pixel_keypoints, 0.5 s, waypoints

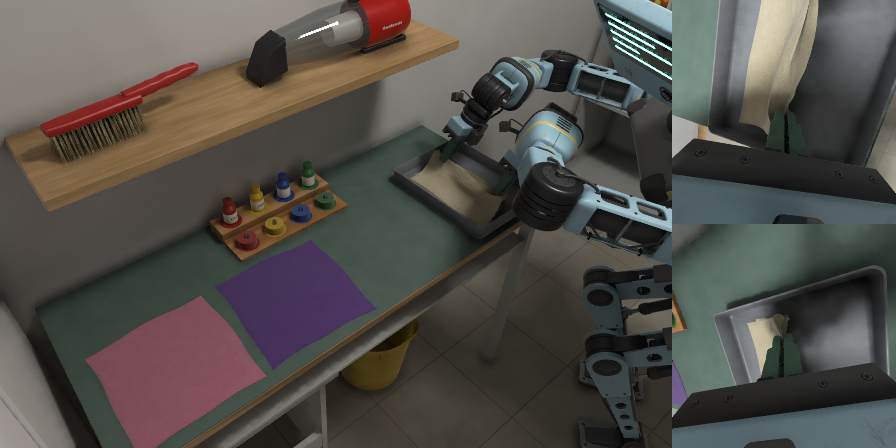R 290 -177 1429, -40 67 62, 74 -17 65, 3. L 401 -85 1326, -39 67 63, 75 -16 64, 3. Base. Camera 881, -1 -74 -67

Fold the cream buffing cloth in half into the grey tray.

R640350522611403517615402514 L697396524669450519663451515 B500500500
